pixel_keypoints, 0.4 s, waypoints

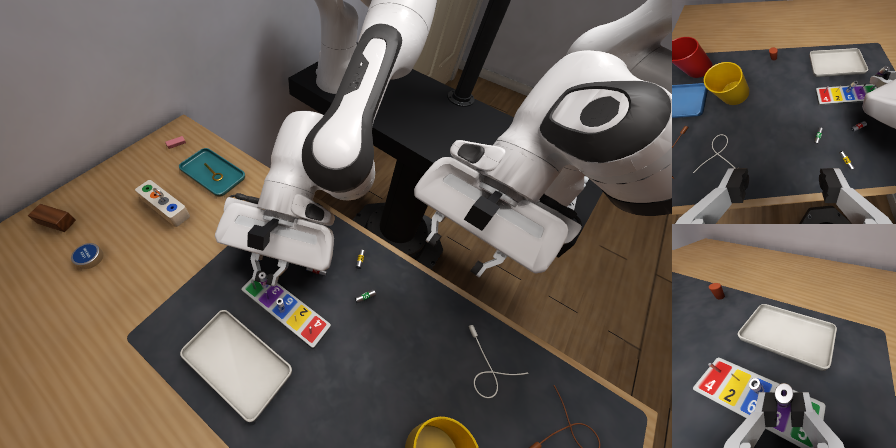R -119 89 563, -25 97 -4, -96 -25 10, 11. L 176 40 480, -50 83 27, -75 -56 35, 60. Camera 600, 4 -57 -82

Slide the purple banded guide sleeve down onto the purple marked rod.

R448486518435588516424583515 L671433500
